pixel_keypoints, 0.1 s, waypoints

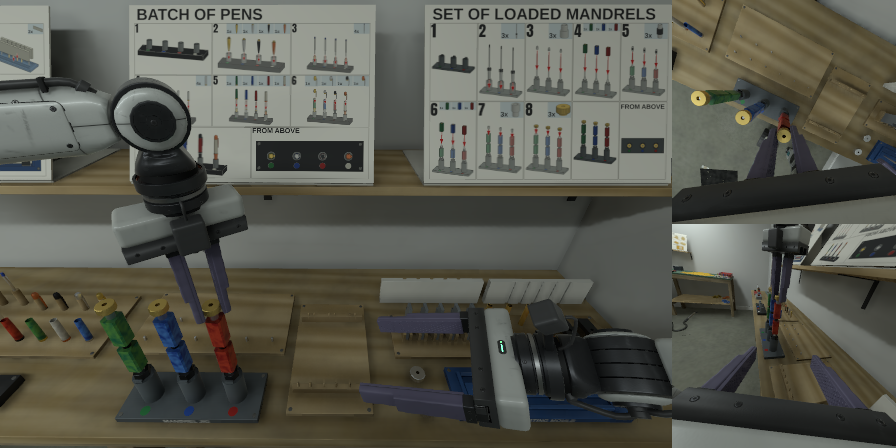R 60 181 411, -89 14 43, 31 -49 81, 100. L -176 117 419, 0 85 52, 84 -28 47, 24. Base. Head 4 31. Camera 1367, 0 -86 -52

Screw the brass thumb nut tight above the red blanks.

R636702497 L354516500386623472365621529 B499500500 E503501
